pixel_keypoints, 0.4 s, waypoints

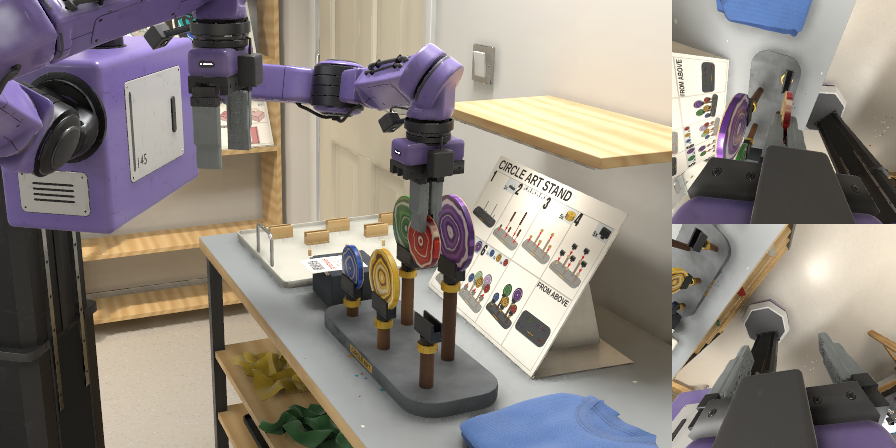R -134 -91 1068, 0 95 30, -23 29 -93, 94. L 129 -3 1284, -1 95 31, -91 12 -40, 9. Base. Camera 665, 0 -95 -30

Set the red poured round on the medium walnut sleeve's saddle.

R385237501 L595424493587545494599542491 B500500500
